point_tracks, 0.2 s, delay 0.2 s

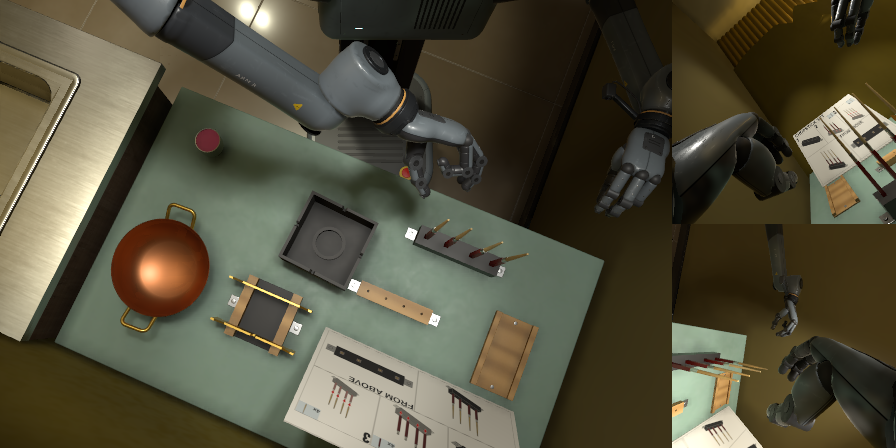R 163 -61 817, 19 83 52, 97 -25 4, 45, tips 17 16 123, 26 78 124, 6 78 125, -13 40 66. L 467 -38 944, -32 79 53, 27 -46 85, 20, tips 17 -28 123, 25 -66 125, 6 -65 125, -13 -40 67. Base. Camera 1159, 0 -16 -99
0: (435.3, 107.1, 0.754)
1: (422.4, 187.7, 0.815)
2: (463.8, 177.0, 0.818)
3: (0.017, 0.016, 0.123)
4: (0.026, 0.078, 0.124)
5: (0.006, 0.078, 0.125)
6: (-0.013, 0.040, 0.066)
10: (646.9, 141.1, 0.881)
11: (602.2, 196.1, 0.961)
12: (605.6, 205.9, 0.927)
13: (0.017, -0.028, 0.123)
14: (0.025, -0.066, 0.125)
15: (0.006, -0.065, 0.125)
16: (-0.013, -0.040, 0.067)
base: (0.000, 0.000, 0.000)

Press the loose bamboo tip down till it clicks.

0: (435.7, 107.7, 0.753)
1: (422.5, 188.2, 0.815)
2: (464.1, 177.6, 0.817)
10: (646.5, 141.8, 0.881)
11: (601.8, 196.7, 0.962)
12: (605.2, 206.6, 0.927)
13: (0.016, -0.028, 0.123)
16: (-0.013, -0.040, 0.066)
